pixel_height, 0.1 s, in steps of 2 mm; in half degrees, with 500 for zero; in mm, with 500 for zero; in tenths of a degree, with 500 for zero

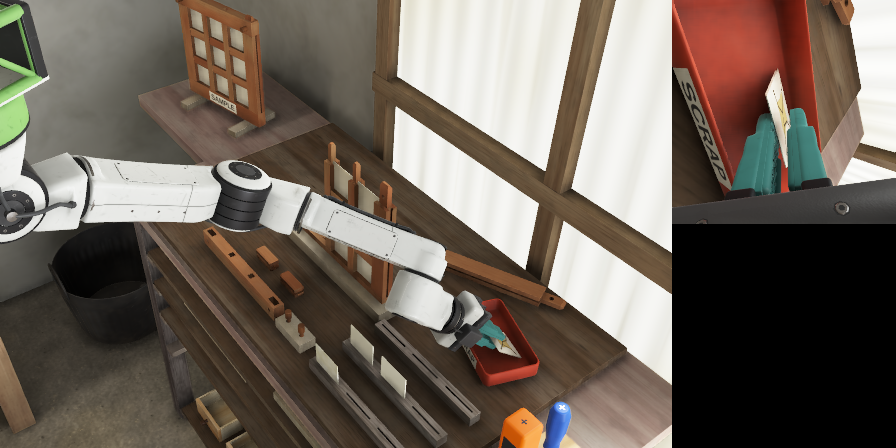R 280 1074 963, 71 67 23, 64 -74 20, 12. Base. Camera 1980, 0 64 77, 100 0 0

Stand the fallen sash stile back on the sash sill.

R490335454500499500500
